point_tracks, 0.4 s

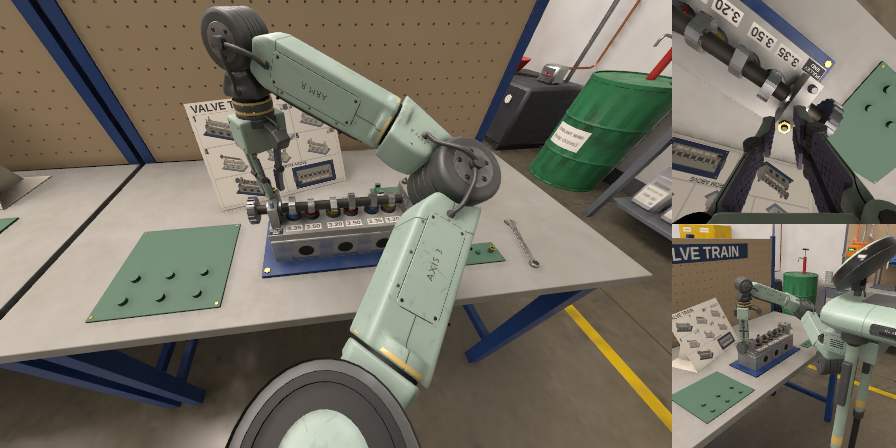R -137 -85 487, 0 71 71, -75 47 -47, 21. Base. Head -7 45. Camera 460, 0 -71 -70
0: (258.5, 128.6, 0.403)
1: (279.8, 180.6, 0.497)
2: (263.5, 187.8, 0.478)
base: (0.000, 0.000, 0.000)
head: (-0.122, 0.781)

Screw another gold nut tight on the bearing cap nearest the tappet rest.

0: (258.3, 128.5, 0.403)
1: (277.5, 181.3, 0.494)
2: (265.6, 186.6, 0.480)
head: (-0.121, 0.781)
